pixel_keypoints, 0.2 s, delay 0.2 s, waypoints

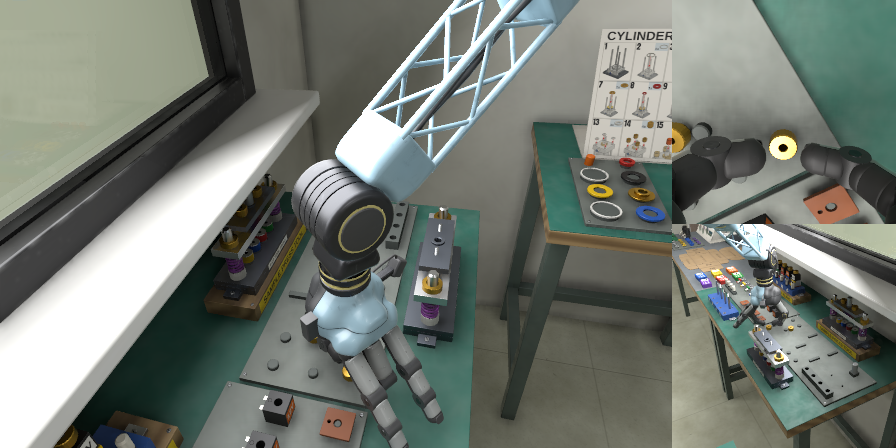R 21 203 628, 5 79 61, 63 45 -63, 24, tips 0 -25 158, 30 125 157, 0 22 160, -30 124 157. Camera 561, -7 -80 -60

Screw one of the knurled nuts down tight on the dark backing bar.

R510632506506705499521727511t500505500i500500500m500494500r500500501
